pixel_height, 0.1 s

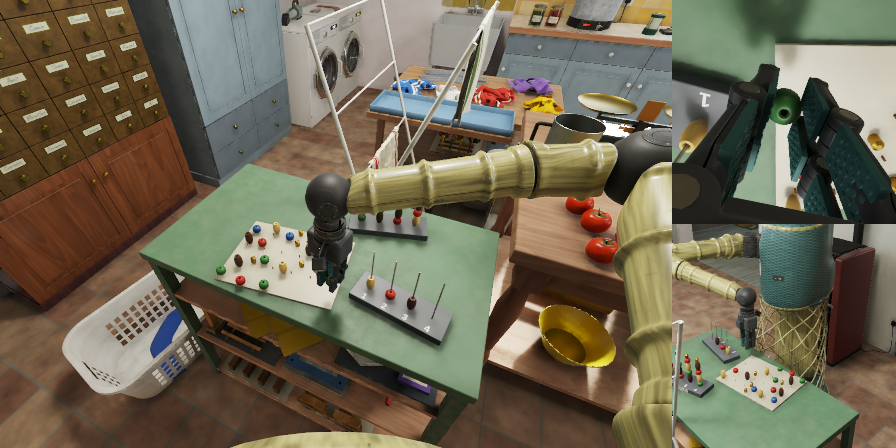R -12 588 461, 0 100 1, -84 0 54, 20. Base. Head 0 43. Camera 682, 0 68 74, 100 0 0

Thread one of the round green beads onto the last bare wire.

R343267134500500500497 B500500500
